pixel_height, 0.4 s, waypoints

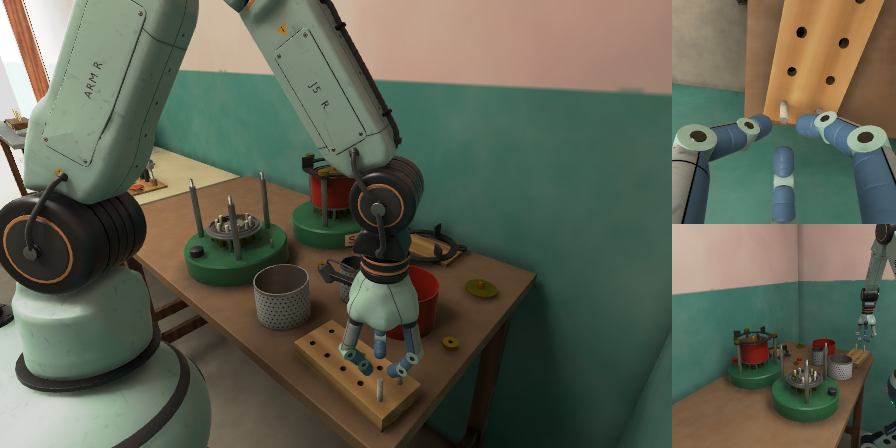R 55 401 395, 0 100 0, 91 0 42, 24, tips 0 -20 146, 17 10 146, -17 10 146. Base. Camera 506, -1 43 90, 100 2 0

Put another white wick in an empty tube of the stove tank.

R379366094500501500501t500500500i500500500m499500500
